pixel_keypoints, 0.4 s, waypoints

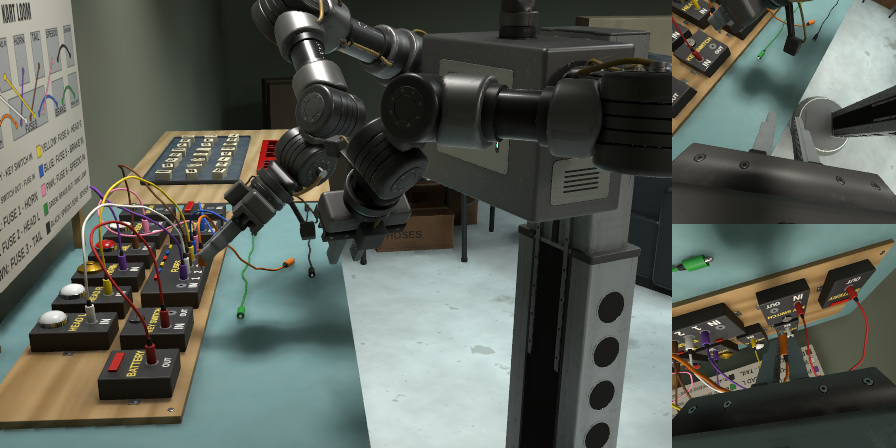R -195 43 1191, -72 70 1, 14 16 -98, 12. L 12 39 1068, -22 55 80, 93 -11 34, 23. Base. Camera 536, -1 -95 -30

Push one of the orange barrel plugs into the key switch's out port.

R399508501342582502342589512 L530465500522538500493544500 B500500500
